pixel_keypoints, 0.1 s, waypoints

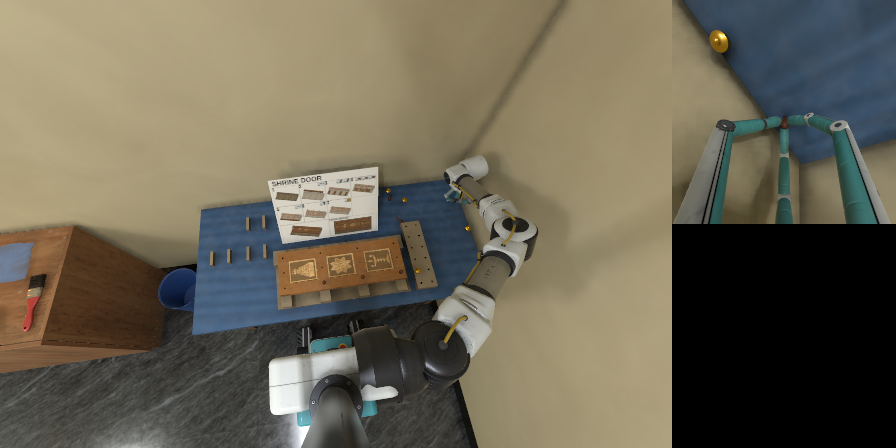R 541 -111 1292, 17 30 94, -62 -71 34, 9, tips 0 -11 199, 10 6 199, -9 5 199. Base. Camera 1156, -1 -43 -90

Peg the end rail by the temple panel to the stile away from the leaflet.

R621445469615464474613461470t500513495i483490493m515491494
